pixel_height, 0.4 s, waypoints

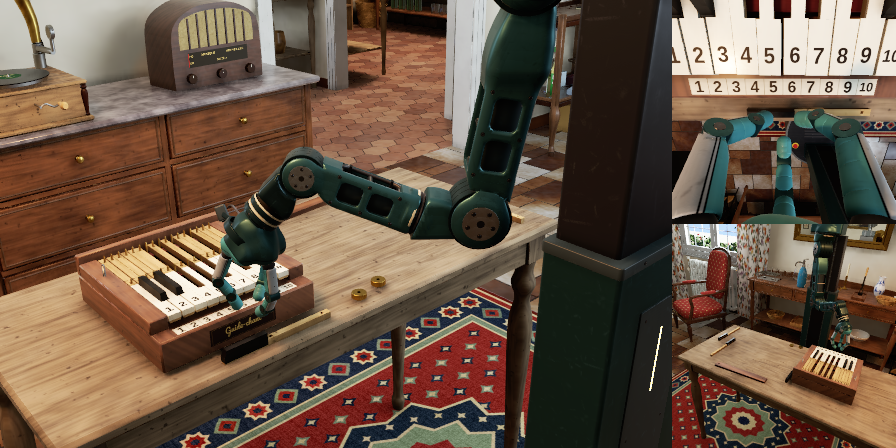R -153 589 1050, -11 99 12, 98 8 18, 29, tips 0 -23 153, 20 11 152, -20 11 153. Base. Camera 680, -1 40 92, 100 3 0

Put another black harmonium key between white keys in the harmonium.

R254334026501500500501t500500499i500500499m500500500 B500500500
